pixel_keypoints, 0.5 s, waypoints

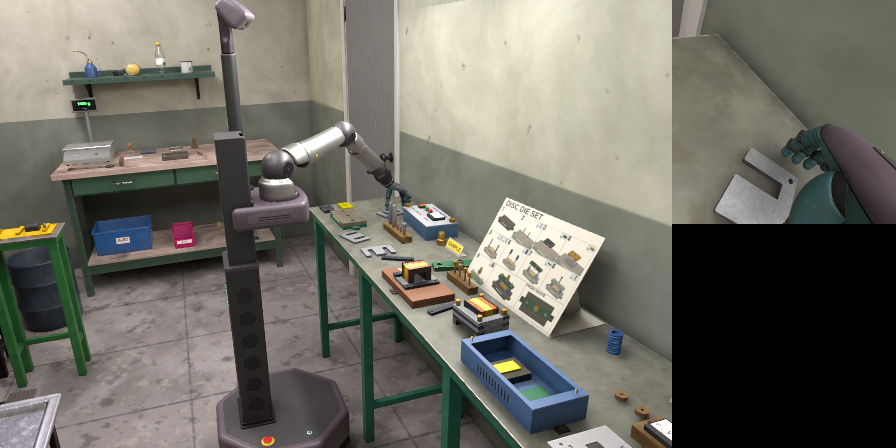R 280 -85 2451, 4 93 36, 84 -22 49, 84, tips 15 -3 125, 21 96 126, 4 96 125, -13 96 122, -28 97 106. Base. Camera 1625, -4 -94 -33

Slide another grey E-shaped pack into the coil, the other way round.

R558443503551482505566476502t500500500i500500500m500500500r500500500l500500500
